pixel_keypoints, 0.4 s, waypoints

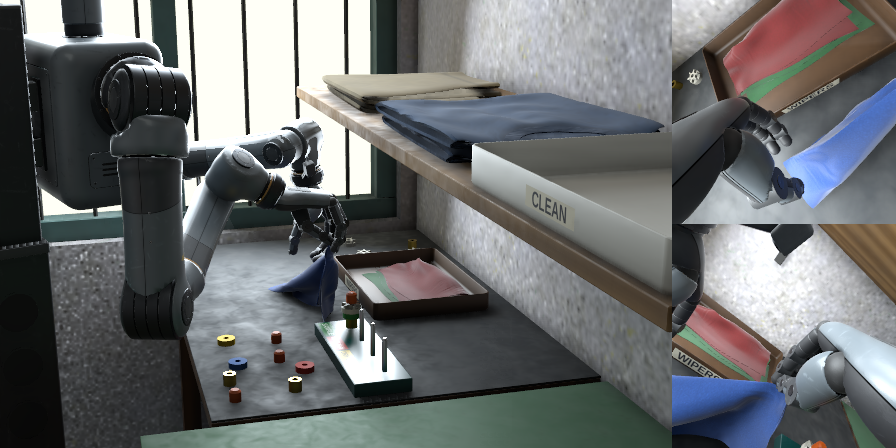R -12 33 1818, 37 87 32, 90 -43 12, 0, tips 17 50 119, 24 54 125, 6 53 124, -13 48 121. L -55 56 1981, -42 91 6, -83 -35 -44, 41, tips 17 -18 123, 26 -75 125, 6 -76 125, -15 -76 121. Base. Camera 633, -1 -97 -26

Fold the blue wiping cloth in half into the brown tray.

R467437500t506531478i498472485m500486493r500500500 L493477501452550500481570501t500501500i500500500m500500500r500500500 B500500500
